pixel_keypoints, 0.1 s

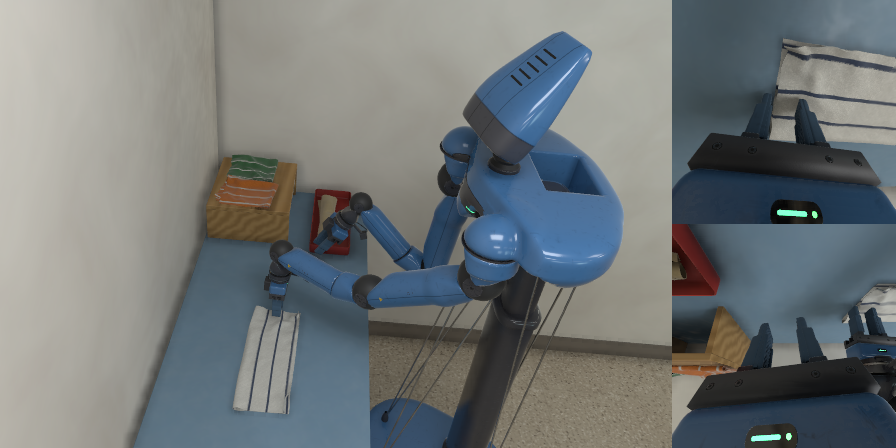R -57 74 2046, -62 62 48, 11 67 -73, 35. L -189 272 1942, -11 84 53, -7 53 -85, 34. Base. Camera 2245, 9 -80 -59

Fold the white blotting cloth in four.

R504498500482523500483540500 L443582502 B500500500
